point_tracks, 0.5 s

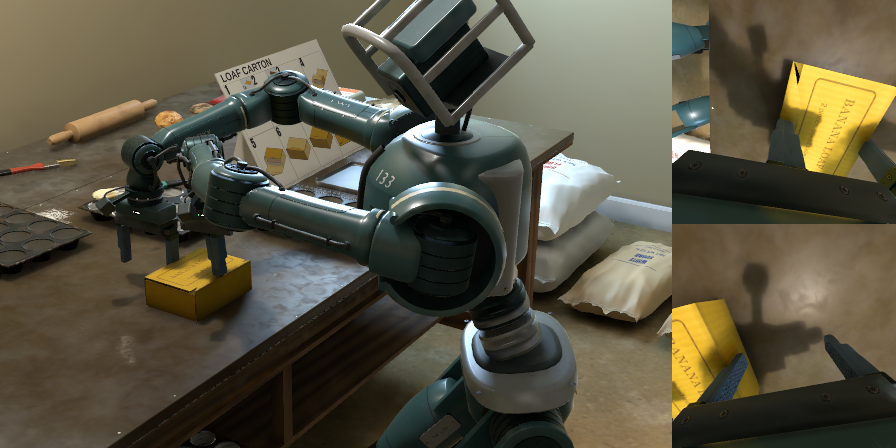R -347 71 1969, -1 93 37, -84 -21 50, 103. L -206 77 1872, 10 94 32, -83 -10 54, 0. Base. Camera 851, 0 -93 -38
0: (144.2, 200.5, 1.925)
1: (173.2, 268.9, 1.938)
2: (123.2, 253.6, 2.000)
10: (208.8, 202.2, 1.834)
11: (213.9, 266.1, 1.878)
12: (222.7, 267.4, 1.867)
base: (0.000, 0.000, 0.000)

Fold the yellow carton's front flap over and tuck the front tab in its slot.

0: (144.8, 203.3, 1.926)
1: (173.4, 271.7, 1.941)
2: (123.3, 255.7, 2.002)
10: (209.6, 200.8, 1.831)
11: (213.4, 264.4, 1.877)
12: (222.4, 266.0, 1.866)
